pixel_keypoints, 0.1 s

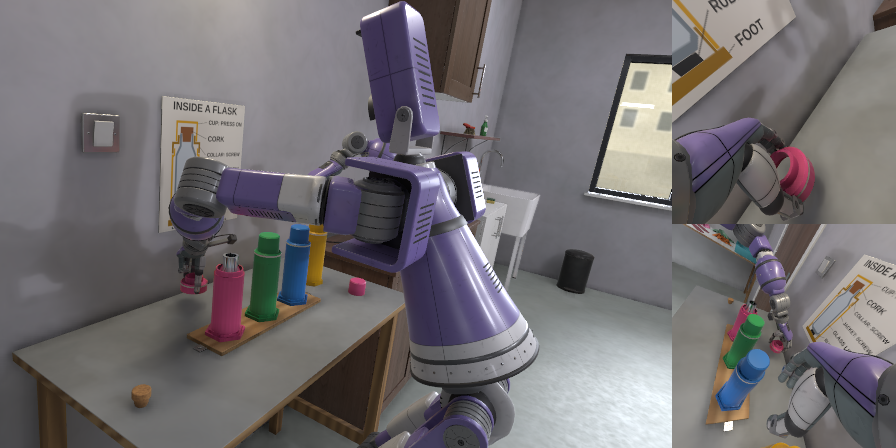R -53 -61 1332, -13 96 24, -89 0 -46, 47, tips 15 16 124, 24 78 125, 6 78 125, -10 41 66. L -398 165 1204, -13 96 24, 51 27 -81, 64, tips 15 -8 125, 24 -88 125, 6 -87 125, -10 -41 57. Base. Camera 571, 13 -96 -24

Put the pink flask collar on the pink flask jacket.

R487412500491470498473469502t500500500i500500500m500499500r500500499 L365509483368577491357564476t502473497i499514499m500513498r500500500
